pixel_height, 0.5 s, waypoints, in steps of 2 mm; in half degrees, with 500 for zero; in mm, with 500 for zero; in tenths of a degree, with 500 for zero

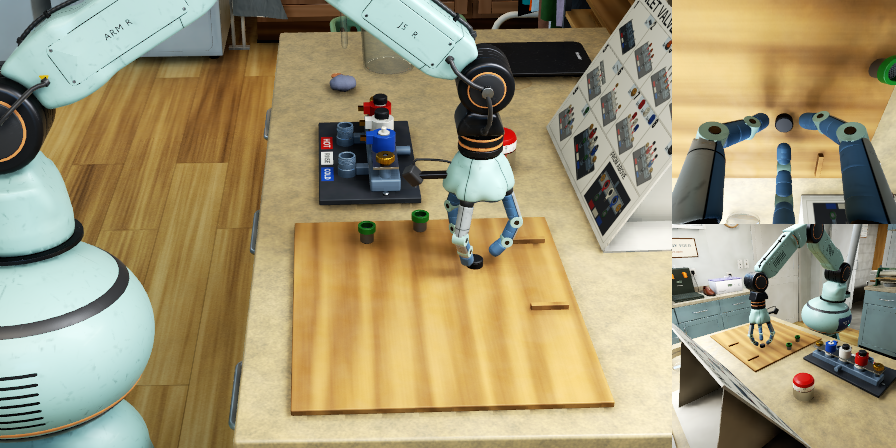R 182 797 1312, 0 100 0, 48 0 88, 39, tips 0 -28 146, 24 14 146, -23 13 147. Base. Camera 1697, -1 50 87, 100 2 0

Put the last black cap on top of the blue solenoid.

R474256442500500500484t500508500i493496500m509495500 B500500500
